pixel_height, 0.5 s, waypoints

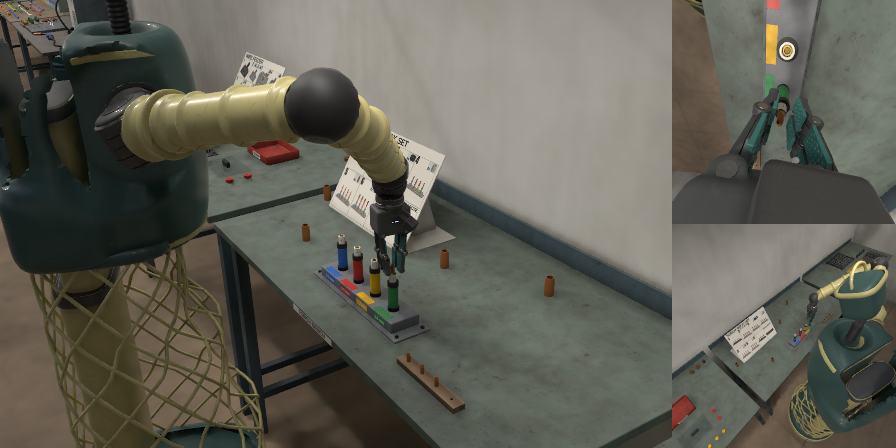R 85 803 1473, 0 100 0, 95 0 32, 21. Base. Camera 957, -2 43 90, 100 5 0

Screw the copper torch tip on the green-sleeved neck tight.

R387264153500401500500 B500500500
